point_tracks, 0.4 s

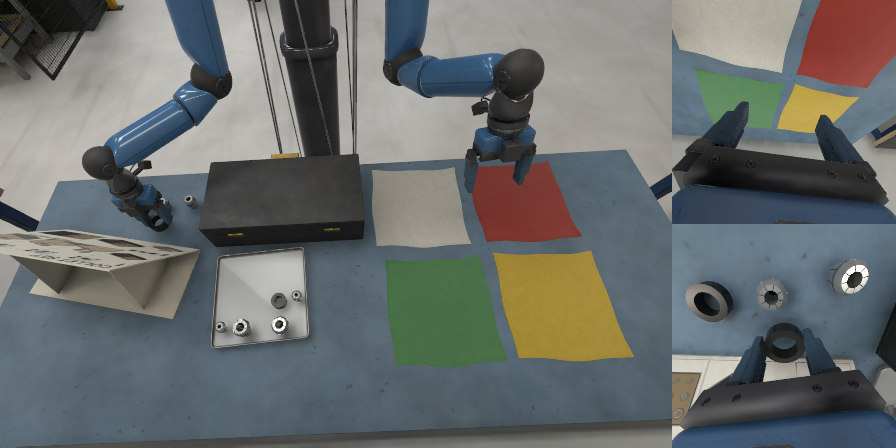R -509 -13 869, 5 55 83, 100 -9 0, 52. L 344 -94 664, 18 71 69, 98 -16 -9, 94. Base. Camera 788, -4 -46 -89
0: (130.8, 191.7, 0.769)
1: (144.0, 219.5, 0.869)
2: (169.1, 217.3, 0.869)
10: (504.0, 129.6, 0.582)
11: (519.9, 175.5, 0.659)
12: (466.1, 184.5, 0.669)
base: (0.000, 0.000, 0.000)

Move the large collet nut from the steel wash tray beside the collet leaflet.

0: (136.8, 196.8, 0.790)
1: (145.4, 223.7, 0.890)
2: (177.0, 220.9, 0.890)
10: (504.1, 129.7, 0.582)
11: (520.0, 175.6, 0.659)
12: (466.1, 184.5, 0.669)
